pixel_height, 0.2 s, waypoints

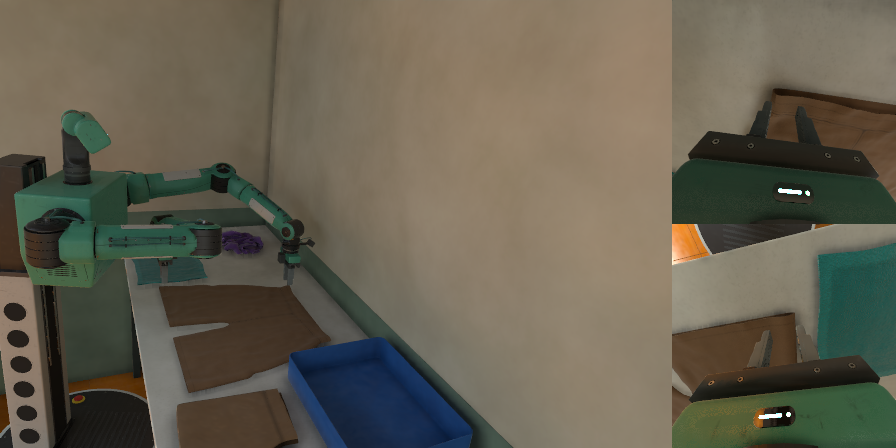R -556 833 1636, -1 100 0, -43 0 90, 36. L -102 834 1720, -1 100 -1, 41 0 -91, 36. Base. Camera 889, 3 32 95, 99 -11 0

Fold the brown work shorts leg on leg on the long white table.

R163279047 L287281046 B500500500
